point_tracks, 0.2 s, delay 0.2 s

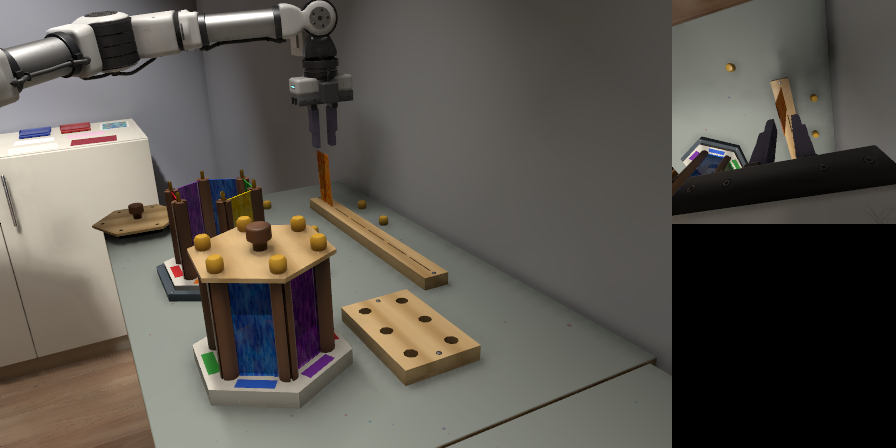R -23 -163 1108, 4 93 36, 91 -19 38, 22. Base. Camera 388, -5 -93 -35
0: (319.6, 75.6, 1.065)
1: (313.1, 140.5, 1.100)
2: (332.7, 137.7, 1.116)
base: (0.000, 0.000, 0.000)

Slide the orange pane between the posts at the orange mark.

0: (320.5, 100.5, 1.081)
1: (314.3, 163.8, 1.115)
2: (333.7, 160.6, 1.131)
